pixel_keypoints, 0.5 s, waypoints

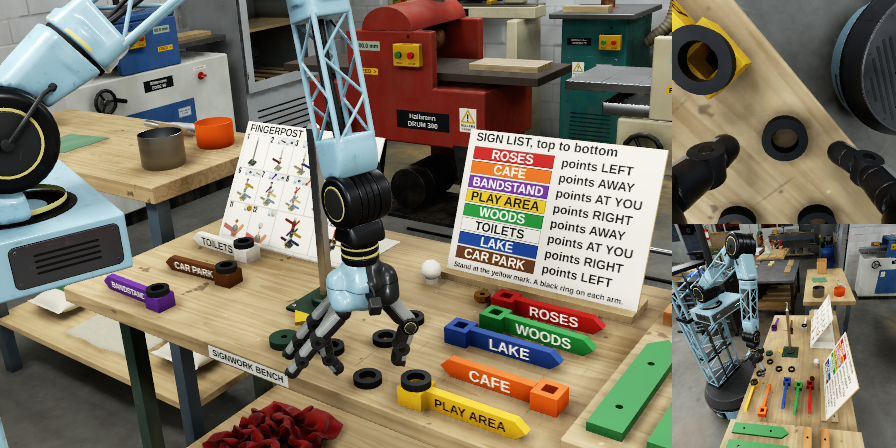R 51 220 1285, 7 94 35, -99 11 -10, 78, tips 0 -52 176, 30 125 157, 0 49 178, -30 124 157. Base. Camera 711, -7 -93 -36

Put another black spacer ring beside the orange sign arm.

R526609504558702504503713505t500501500i500500500m500499500r500500500 B500500500
